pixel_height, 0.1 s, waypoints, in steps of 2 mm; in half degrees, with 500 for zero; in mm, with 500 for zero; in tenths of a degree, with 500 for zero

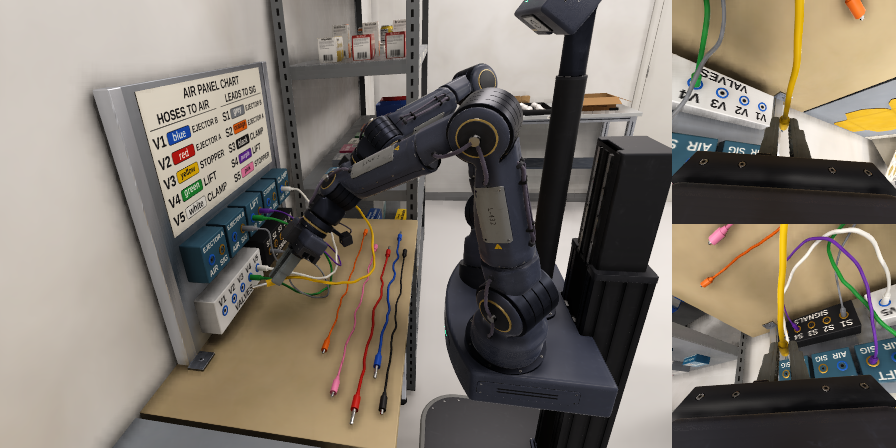R -21 379 1026, -52 76 40, -61 0 -79, 13. L -155 436 712, -65 71 -26, 37 0 -93, 12. Base. Camera 1441, -3 42 91, 100 7 0

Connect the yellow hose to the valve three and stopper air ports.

R315189541499475500487 L272271492500535500488 B500500500
